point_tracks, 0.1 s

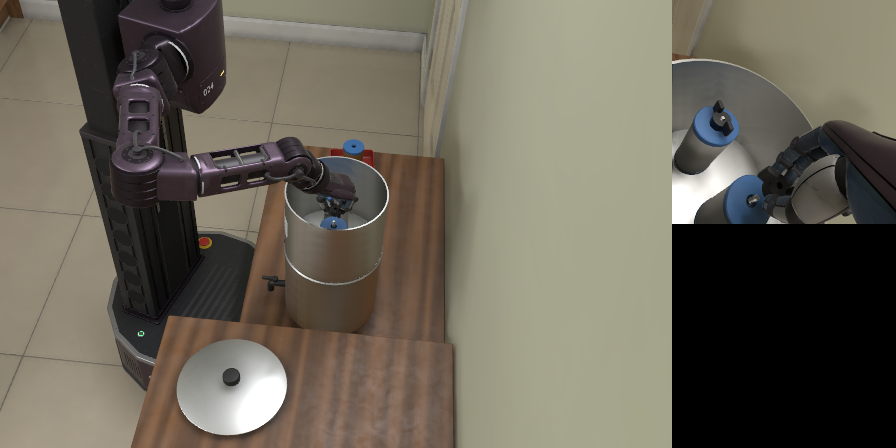R -3 -30 1556, -4 67 74, 91 -27 30, 14, tips 13 27 104, 20 54 105, 5 54 105, -8 35 47, -18 35 43. Base. Camera 1368, 4 -67 -74
0: (335.9, 163.5, 1.468)
1: (325.4, 210.3, 1.551)
2: (341.3, 205.7, 1.562)
3: (0.013, 0.027, 0.104)
4: (0.020, 0.054, 0.105)
5: (0.005, 0.054, 0.105)
6: (-0.008, 0.035, 0.047)
7: (-0.018, 0.035, 0.043)
base: (0.000, 0.000, 0.000)

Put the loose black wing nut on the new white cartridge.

0: (335.0, 171.8, 1.482)
1: (327.7, 216.5, 1.568)
2: (337.2, 214.2, 1.574)
3: (0.014, 0.039, 0.100)
4: (0.019, 0.049, 0.104)
5: (0.005, 0.048, 0.103)
6: (-0.009, 0.035, 0.047)
